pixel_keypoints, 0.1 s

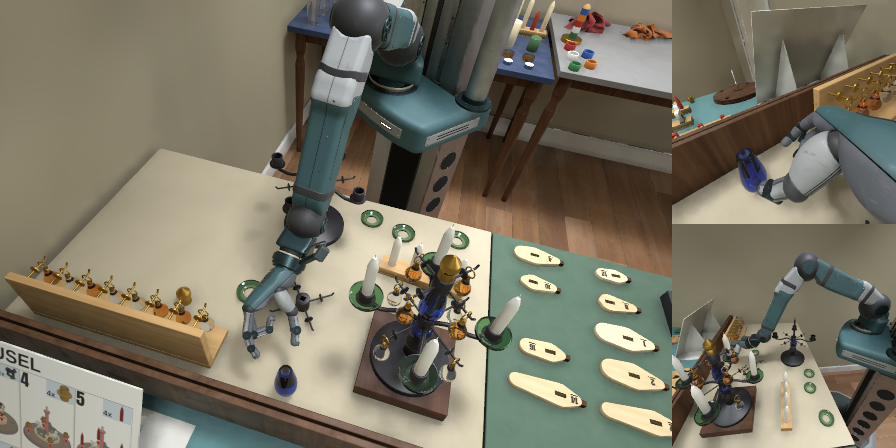R -110 218 759, 23 97 1, -93 22 -30, 36, tips 15 11 124, 15 83 125, 6 43 74. Base. Camera 785, 8 -67 -73

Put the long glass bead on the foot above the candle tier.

R423581501454671501421686499t500500500i499500500m500500499 B500500500
